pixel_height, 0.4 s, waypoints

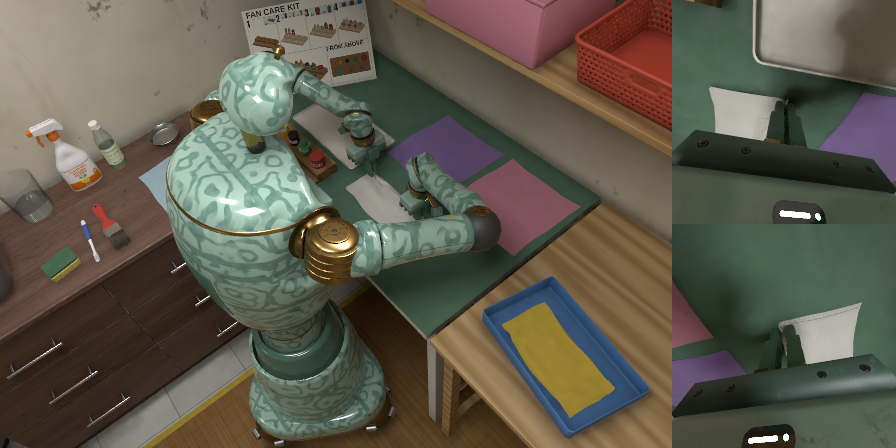R 60 1221 950, -6 99 10, -81 1 -58, 8. L -67 1222 1133, 9 99 -10, 83 -2 55, 3. Base. Camera 1237, -11 79 61, 99 14 0

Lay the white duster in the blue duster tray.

R418213020499502501499 L371170019500498502502 B500500500
